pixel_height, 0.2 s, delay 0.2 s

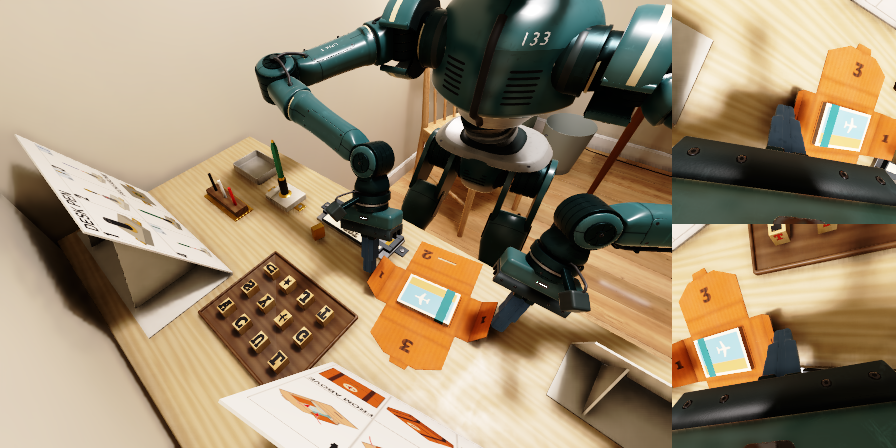R 27 533 393, -5 91 -42, -80 22 57, 0. L 236 531 261, -37 90 -23, -85 -23 48, 0. Base. Camera 570, -5 72 69, 100 8 0

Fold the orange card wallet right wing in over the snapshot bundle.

R378268036485500481501 L488316038512500520501 B500500500
